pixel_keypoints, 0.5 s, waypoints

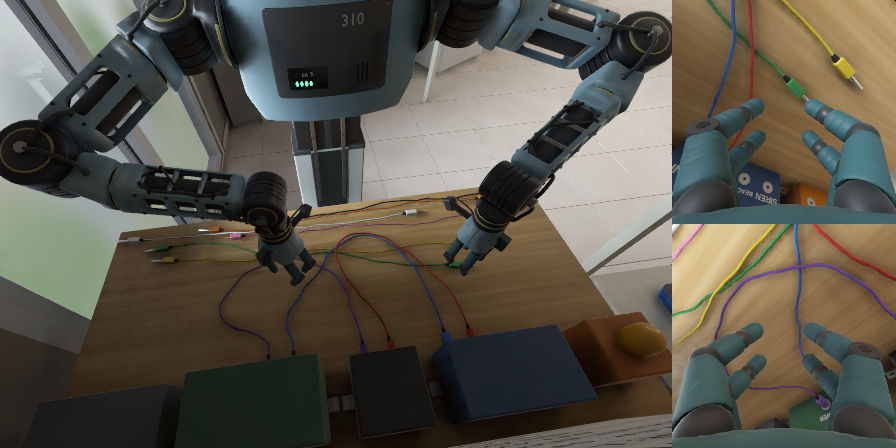R -100 94 653, 4 59 80, 82 43 -37, 38, tips 19 -27 131, 19 27 131, -19 28 131, -19 -27 131. L 282 73 663, 3 59 81, 78 -53 35, 38, tips 19 27 131, 19 -27 131, -19 -28 131, -19 28 131. Base. Camera 674, -4 -59 -81

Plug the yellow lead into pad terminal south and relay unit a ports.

R369504553387532556392568537t500500500i500500500m500500500r500499501 L650475552632508555629542536t500500500i500499500m500500500r500500500 B500500500
